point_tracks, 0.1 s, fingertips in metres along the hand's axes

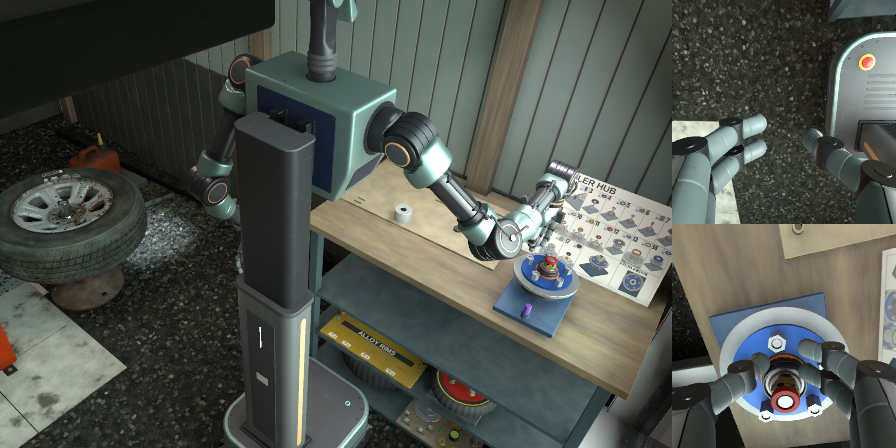R 582 57 1604, -6 79 61, 70 -40 59, 23, tips 0 -21 145, 12 20 146, -12 20 147. L -313 176 1963, -17 74 66, 72 54 -43, 30, tips 0 24 145, 12 -23 147, -12 -23 147. Base. Camera 2028, 6 -78 -62
0: (547.4, 209.4, 1.531)
1: (531.6, 245.8, 1.592)
2: (538.9, 239.4, 1.617)
3 thumb: (0.000, -0.021, 0.145)
4 index: (0.012, 0.020, 0.146)
5 middle: (-0.012, 0.020, 0.147)
10: (249.1, 248.6, 1.885)
11: (251.5, 276.5, 1.953)
12: (242.4, 268.4, 1.974)
13 thumb: (0.000, 0.024, 0.145)
14 index: (0.012, -0.023, 0.147)
15 middle: (-0.012, -0.023, 0.147)
base: (0.000, 0.000, 0.000)

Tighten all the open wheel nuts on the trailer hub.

0: (545.8, 211.5, 1.523)
1: (528.0, 246.6, 1.588)
2: (539.1, 242.7, 1.605)
5 middle: (-0.012, 0.020, 0.146)
10: (249.1, 248.6, 1.885)
11: (251.6, 276.5, 1.953)
12: (242.4, 268.4, 1.974)
13 thumb: (0.000, 0.024, 0.146)
